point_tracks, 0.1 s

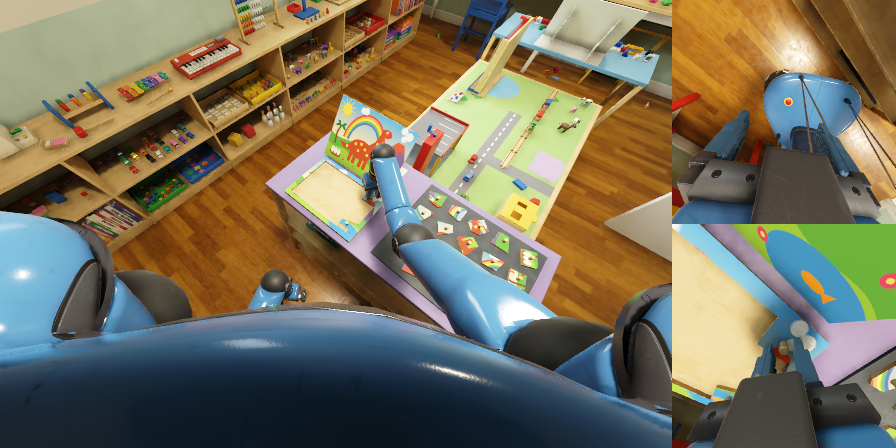R 150 -118 918, 0 46 89, 98 -17 9, 28. L -169 266 823, 0 46 89, 99 10 -5, 94. Base. Camera 1580, 0 -46 -89
0: (376.4, 175.3, 0.811)
1: (366.0, 195.2, 0.916)
2: (377.3, 193.3, 0.920)
10: (282.1, 289.1, 0.717)
11: (304.3, 297.2, 0.821)
12: (273.7, 293.8, 0.826)
base: (0.000, 0.000, 0.000)

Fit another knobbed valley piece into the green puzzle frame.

0: (379.2, 174.1, 0.795)
1: (368.2, 194.6, 0.899)
2: (379.7, 192.5, 0.904)
10: (282.1, 289.2, 0.717)
11: (304.3, 297.3, 0.820)
12: (273.7, 293.8, 0.826)
